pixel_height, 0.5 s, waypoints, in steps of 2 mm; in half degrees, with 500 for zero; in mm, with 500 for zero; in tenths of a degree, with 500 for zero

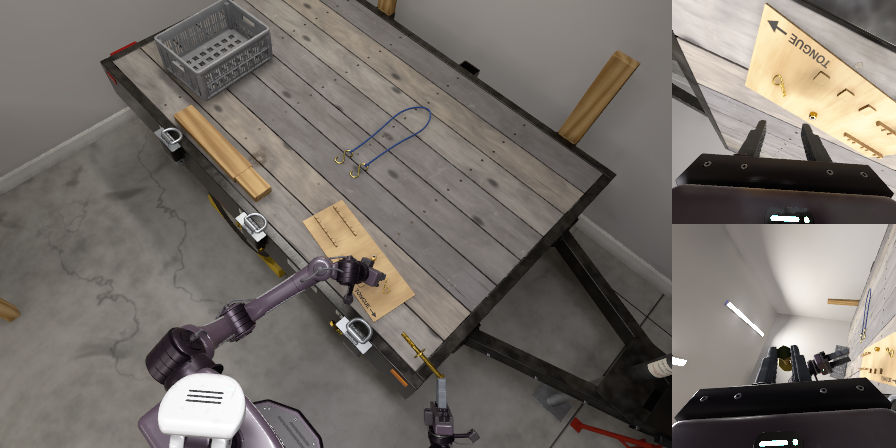R 332 1265 220, -1 -46 89, 12 88 46, 18. L 181 1372 577, 48 81 33, -80 26 54, 50. Base. Camera 2246, 3 88 48, 100 -4 0

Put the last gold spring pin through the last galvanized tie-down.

R440380491501500500482 L363277411459480548500 B500500500
